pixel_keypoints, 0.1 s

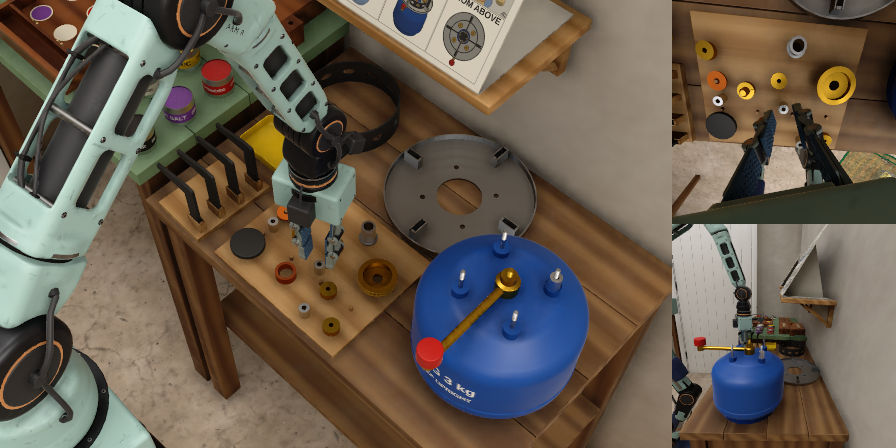R -25 37 1368, 2 57 82, 91 33 -25, 29. Camera 1214, -2 -57 -82

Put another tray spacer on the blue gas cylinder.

R479473509
